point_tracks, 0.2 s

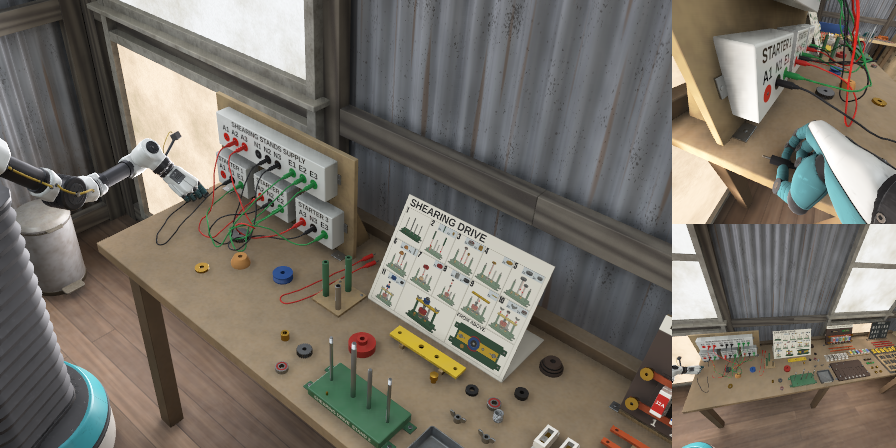R -435 -93 2268, 33 50 80, 73 40 -55, 0, tips 18 35 105, 19 57 107, 6 43 65, -9 41 57, -21 40 53. Base. Camera 1271, 0 -81 -59
0: (181.9, 173.9, 2.171)
1: (198.6, 193.2, 2.273)
2: (202.6, 195.6, 2.262)
3: (0.018, 0.035, 0.105)
4: (0.019, 0.057, 0.107)
5: (0.006, 0.043, 0.065)
6: (-0.009, 0.041, 0.057)
7: (-0.021, 0.040, 0.053)
base: (0.000, 0.000, 0.000)

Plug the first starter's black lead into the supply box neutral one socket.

0: (178.9, 165.8, 2.146)
1: (196.0, 185.7, 2.248)
2: (199.9, 188.1, 2.237)
3: (0.018, 0.038, 0.104)
4: (0.019, 0.053, 0.105)
5: (0.006, 0.044, 0.063)
6: (-0.010, 0.042, 0.057)
7: (-0.021, 0.041, 0.052)
